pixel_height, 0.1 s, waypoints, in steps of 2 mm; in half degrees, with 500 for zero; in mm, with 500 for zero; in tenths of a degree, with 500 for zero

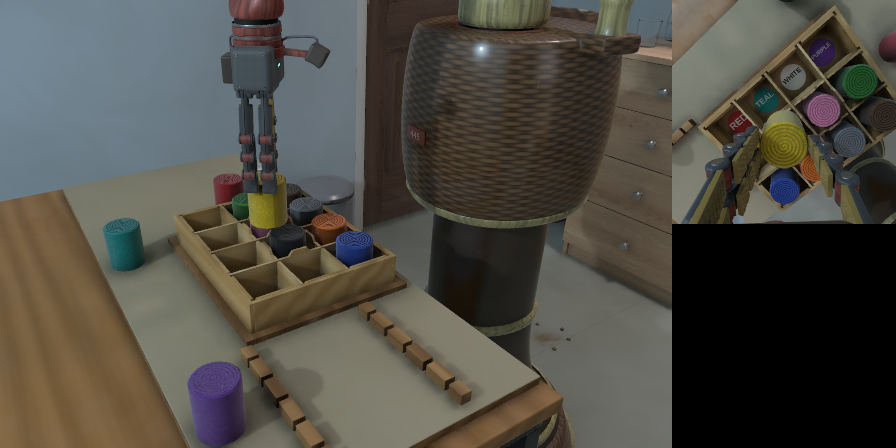R -103 304 769, 0 100 1, 10 -1 99, 54. Base. Camera 1257, 0 45 89, 100 0 0

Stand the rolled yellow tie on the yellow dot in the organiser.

R300184475499499500496 B500500500
